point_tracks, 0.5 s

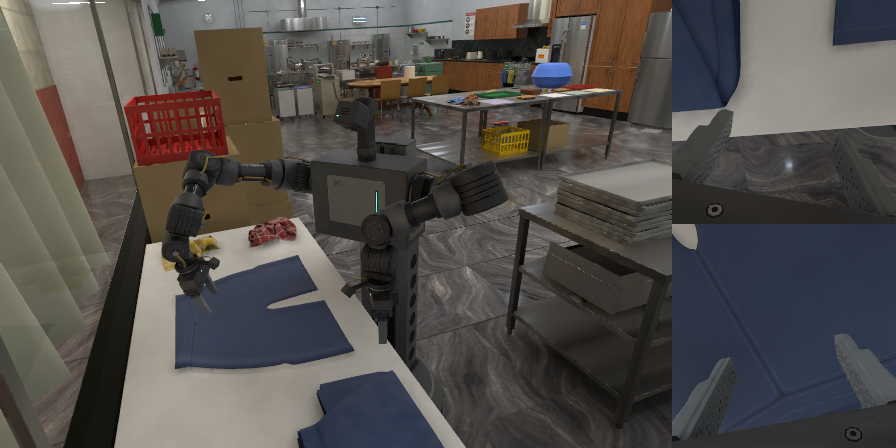R -375 228 1255, 30 81 50, 3 52 -85, 80. L 117 272 1101, 5 92 40, -2 -40 92, 80. Base. Camera 1604, -5 -92 -40
0: (190.1, 268.9, 1.195)
1: (212.7, 288.4, 1.298)
2: (205.2, 311.0, 1.213)
10: (379.1, 287.7, 1.053)
11: (377.4, 315.5, 1.147)
12: (382.0, 339.4, 1.055)
base: (0.000, 0.000, 0.000)

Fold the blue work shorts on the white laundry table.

0: (186.1, 279.2, 1.172)
1: (211.6, 301.6, 1.263)
2: (193.9, 323.1, 1.189)
10: (367.4, 291.0, 1.071)
11: (372.6, 319.3, 1.158)
12: (364.2, 340.3, 1.079)
